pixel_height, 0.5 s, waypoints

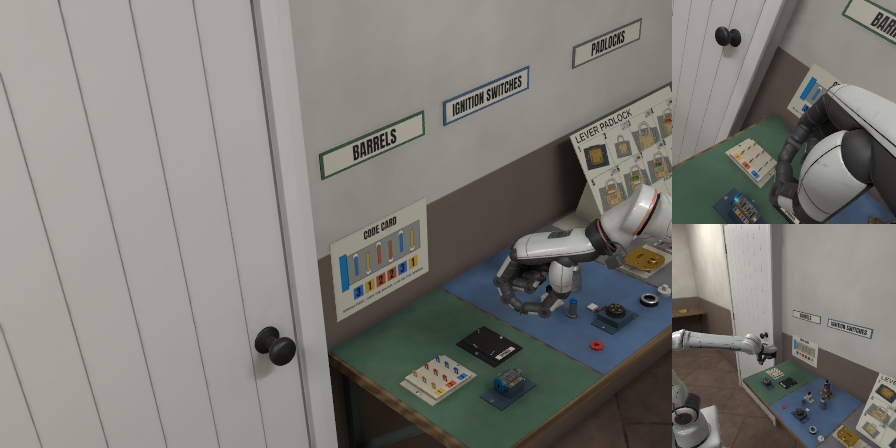R 261 946 1298, -31 95 -4, -85 -26 46, 0, tips 24 57 155, 26 74 157, 10 62 96, -14 59 86, -30 57 77. Base. Camera 1144, -4 49 87, 100 8 0

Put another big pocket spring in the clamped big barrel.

R516353086505511482500t500502499i501497498m500500500r500500500l500500500 B500500500
